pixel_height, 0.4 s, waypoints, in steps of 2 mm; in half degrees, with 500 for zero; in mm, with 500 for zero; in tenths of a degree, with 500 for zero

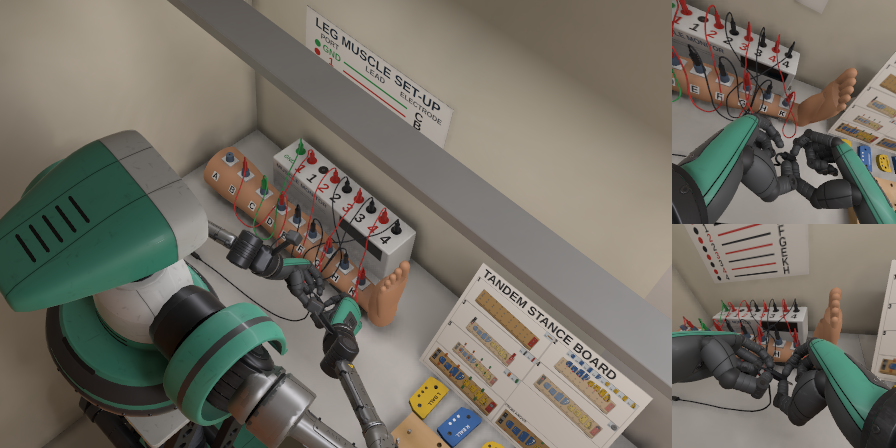R 49 1429 802, -50 71 50, 71 1 70, 1, tips 18 35 106, 18 56 108, 7 46 63, -10 43 56, -22 42 51. L 41 1415 808, 55 62 -56, -33 -45 -83, 11, tips 17 -28 106, 18 -65 108, 6 -44 74, -10 -40 66, -22 -39 60. Base. Camera 2420, 5 81 58, 100 -6 0

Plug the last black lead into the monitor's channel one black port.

R321306495500500500499t500506497i501493496m500499501r500500500l500500500 L320305498500500500491t500495500i500508500m500500500r500500500l500500500 B500500500
